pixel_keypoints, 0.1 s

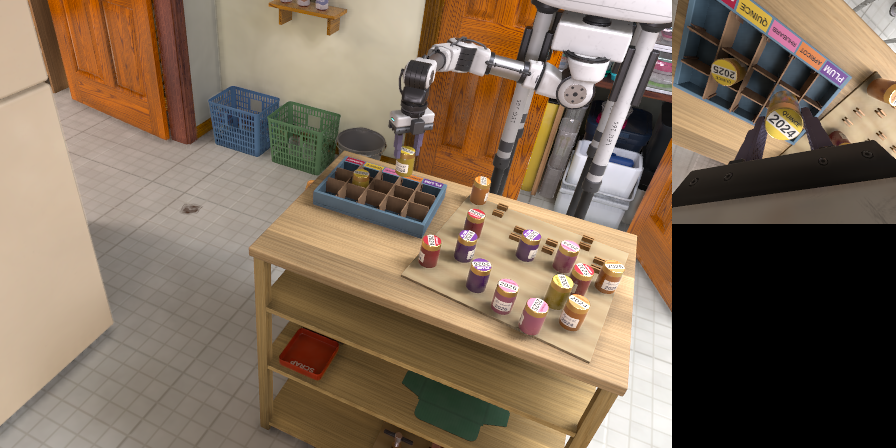R 196 -200 1535, -6 79 61, 94 -17 31, 47. Base. Camera 1783, 6 -79 -60

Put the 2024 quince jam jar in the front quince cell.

R559319521544380521563376519 B500500500
